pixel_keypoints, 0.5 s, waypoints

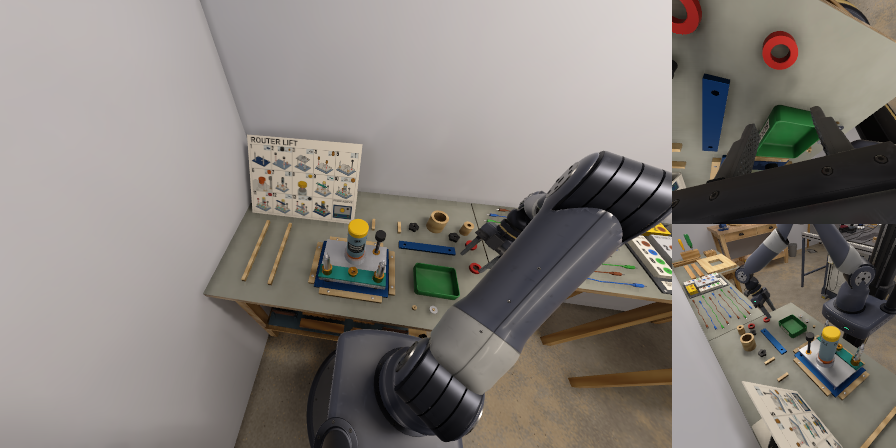R 436 116 710, -42 71 57, 49 70 -51, 60. Base. Head 9 52. Camera 707, 0 -62 -79

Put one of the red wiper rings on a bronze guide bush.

R676515554636540537656568538 B500500500 E499500
